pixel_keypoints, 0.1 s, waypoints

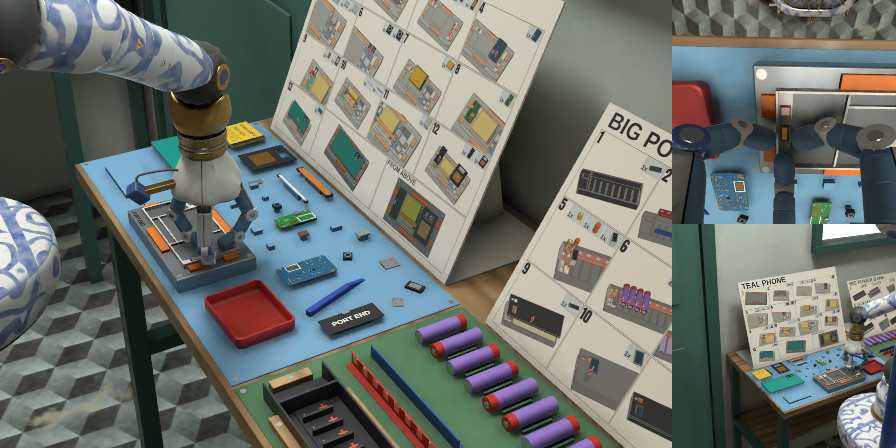R -161 36 1226, 0 85 53, 0 -53 85, 15, tips 0 -16 132, 13 8 133, -13 8 133. Base. Camera 717, 0 -85 -53

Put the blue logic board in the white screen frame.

R369405494374538492378514496t500500500i500500500m500500500 B500501500
